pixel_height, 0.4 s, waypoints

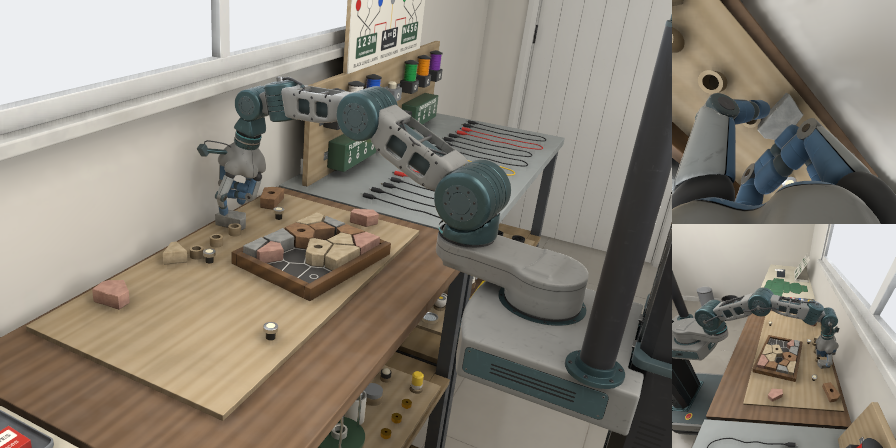R -208 648 1476, -21 97 9, 41 1 91, 55, tips 0 -37 157, -23 0 97, 0 37 158, 15 0 130. Base. Camera 719, 3 42 91, 100 -6 0

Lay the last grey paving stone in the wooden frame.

R232212047501504500499i499500502m500500500r503500497 B500500500
